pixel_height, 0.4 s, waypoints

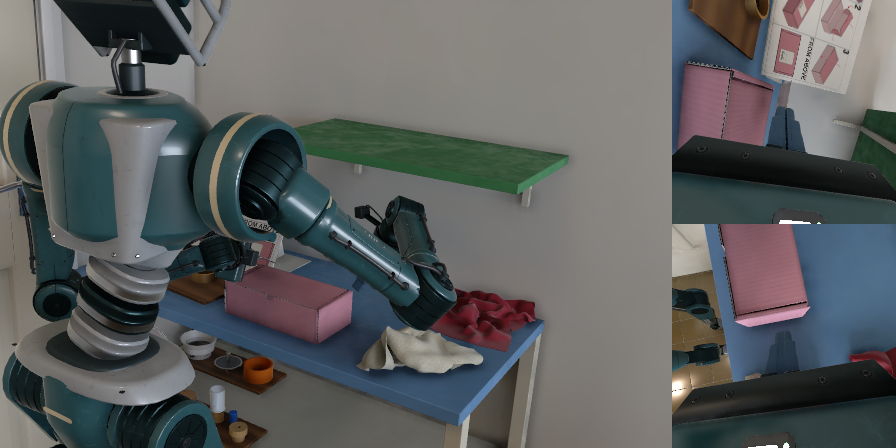R 77 598 1432, -36 86 37, 54 -13 83, 0. L -166 581 1533, 19 35 92, 21 -93 31, 0. Base. Camera 726, 1 31 95, 100 -5 0

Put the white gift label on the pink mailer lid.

R359283128 L283266140503498498500 B500500500
